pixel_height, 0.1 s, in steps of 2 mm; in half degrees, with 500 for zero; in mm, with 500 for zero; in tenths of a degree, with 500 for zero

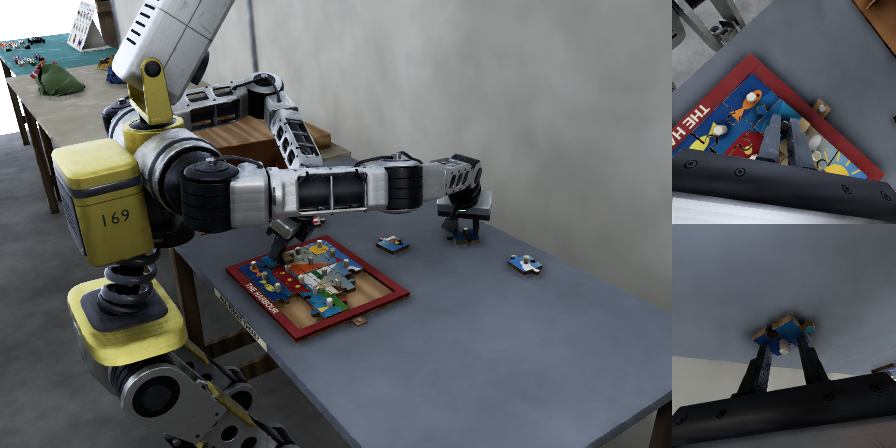R 268 659 1292, 15 87 48, -95 0 31, 34. L -155 648 1194, -44 87 23, 46 0 89, 10. Base. Camera 1486, -2 44 90, 100 4 0

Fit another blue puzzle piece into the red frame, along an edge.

R465228413 L276254416500500500490 B500500500
